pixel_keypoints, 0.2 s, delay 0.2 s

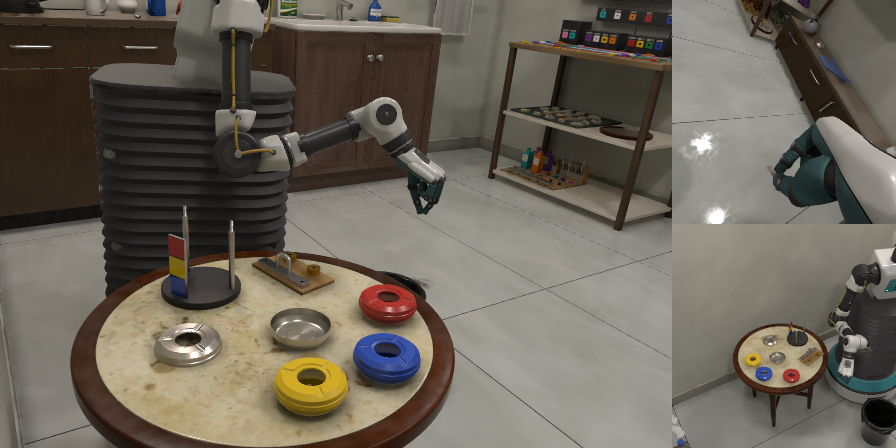R 190 -33 1269, -5 92 38, 97 14 -22, 0, tips 13 41 123, 17 52 124, 7 45 63, -10 43 56, -22 42 51. Base. Camera 1030, 6 -92 -38

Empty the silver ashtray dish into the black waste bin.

R591396500581475500590477500t503506497i500494497m500500500r500500500l500500500 B500500514
